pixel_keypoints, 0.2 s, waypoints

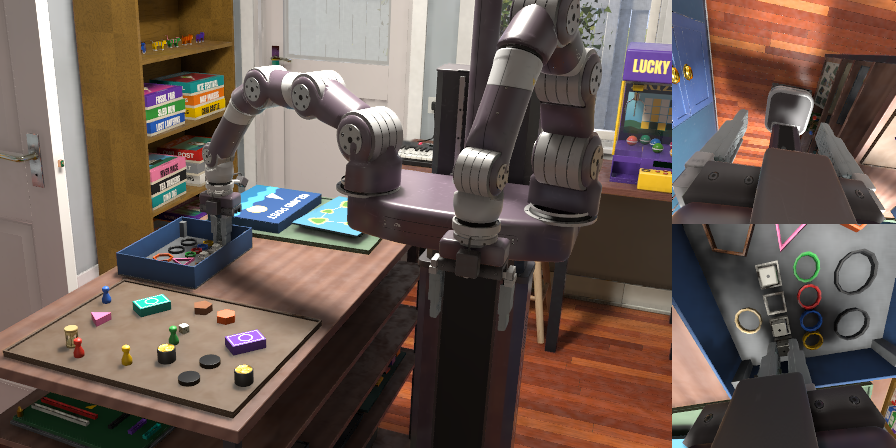R -293 37 1970, -1 94 34, -93 -14 34, 15. L 203 136 1170, -1 94 34, -92 -15 36, 94. Base. Camera 738, 2 -94 -34

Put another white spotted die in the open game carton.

R384455500395523499377518502 L637522500 B500500500
